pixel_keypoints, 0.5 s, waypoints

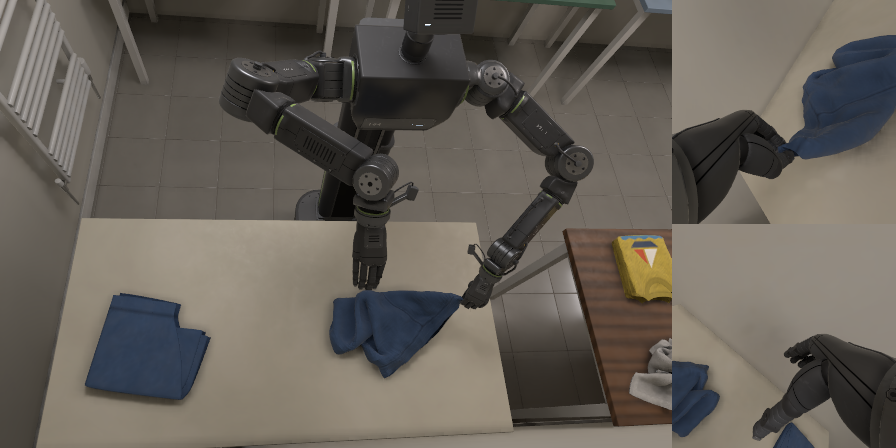R 68 76 921, -12 40 91, 7 92 -39, 81, tips 13 -10 103, 18 89 104, 3 90 105, -11 90 102, -24 88 86. L 390 224 1377, -13 40 91, 43 -80 41, 0, tips 16 -41 101, 14 -53 106, 4 -43 103, -10 -42 102, -23 -44 92. Base. Camera 1445, 12 -40 -91

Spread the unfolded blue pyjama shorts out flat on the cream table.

R545522500530520500535590501 L636586503621597503619606503t501480488i503522491m500505497r500499500l500499500 B512516500
